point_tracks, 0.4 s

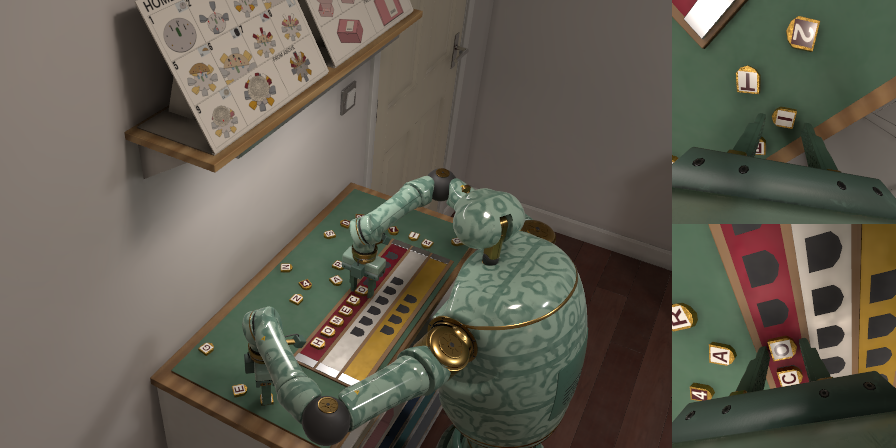R 73 183 2038, -2 79 61, 87 32 -39, 43. L -166 390 1725, -3 80 60, 15 60 -79, 51. Base. Camera 1407, 3 -79 -61
0: (363.2, 255.6, 1.965)
1: (351.3, 284.7, 2.050)
2: (371.2, 292.7, 2.026)
10: (263.1, 353.3, 1.653)
11: (265.9, 400.3, 1.698)
12: (263.7, 377.0, 1.753)
base: (0.000, 0.000, 0.000)

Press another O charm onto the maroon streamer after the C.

0: (363.3, 252.3, 1.958)
1: (351.3, 281.5, 2.043)
2: (371.2, 289.6, 2.019)
10: (263.1, 353.3, 1.653)
11: (265.9, 400.2, 1.698)
12: (263.7, 377.0, 1.753)
